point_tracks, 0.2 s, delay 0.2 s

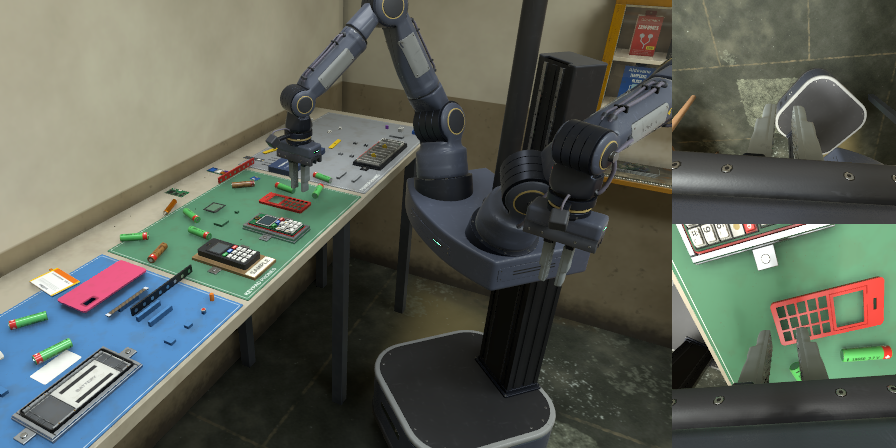R -94 -101 1426, -1 87 49, -81 -30 51, 23. L 355 83 901, -1 87 49, -80 -30 52, 15. Base. Camera 1535, 1 -87 -49
0: (297.7, 140.4, 1.367)
1: (305.2, 186.2, 1.415)
2: (292.4, 181.9, 1.437)
10: (567.2, 209.3, 0.842)
11: (540.6, 270.0, 0.910)
12: (562.1, 277.5, 0.892)
base: (0.000, 0.000, 0.000)

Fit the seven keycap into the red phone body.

0: (307.7, 124.7, 1.471)
1: (313.4, 168.2, 1.517)
2: (303.4, 163.6, 1.544)
10: (567.3, 209.1, 0.842)
11: (540.6, 269.9, 0.910)
12: (562.1, 277.4, 0.892)
